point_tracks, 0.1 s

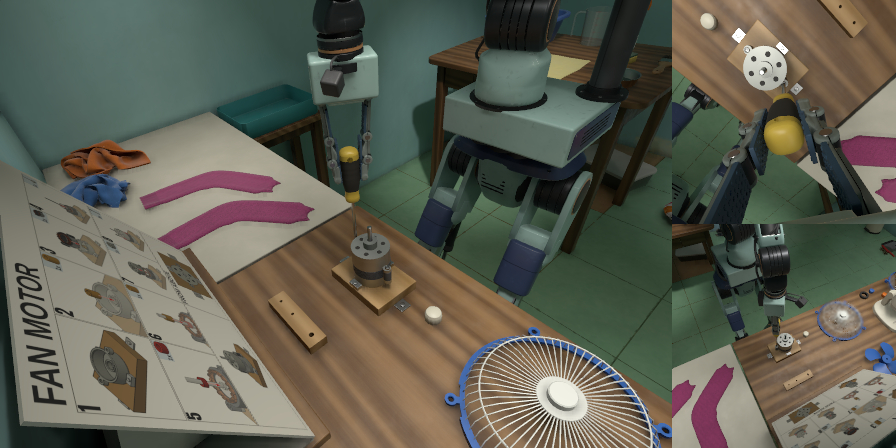R 23 -95 646, 9 79 60, -99 14 -3, 30. Base. Camera 1338, -10 -77 -63
0: (343.3, 96.0, 0.574)
1: (363.7, 164.8, 0.647)
2: (334.1, 168.8, 0.645)
base: (0.000, 0.000, 0.000)

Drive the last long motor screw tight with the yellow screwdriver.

0: (344.8, 97.2, 0.573)
1: (360.5, 169.4, 0.639)
2: (338.3, 166.2, 0.653)
